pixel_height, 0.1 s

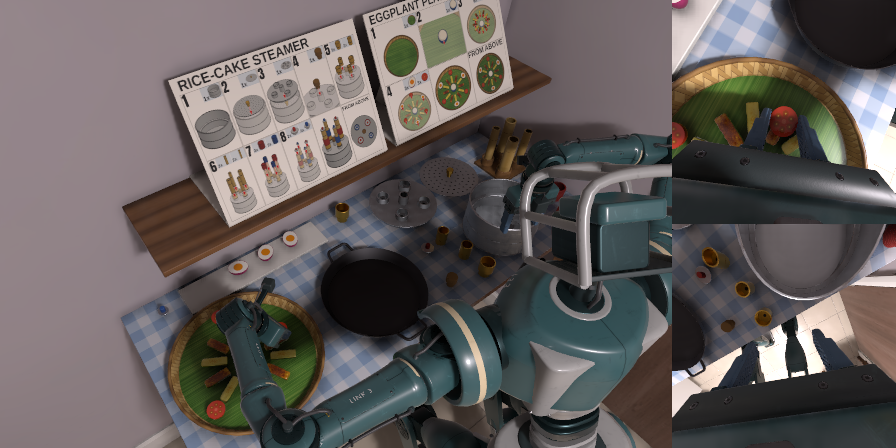R 454 903 829, 0 100 0, 95 0 32, 76. L -131 1029 609, 30 87 39, 78 1 -63, 36. Base. Camera 1090, 0 74 67, 100 0 0

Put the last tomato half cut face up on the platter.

R519223187 L294337058500517499498 B500500500
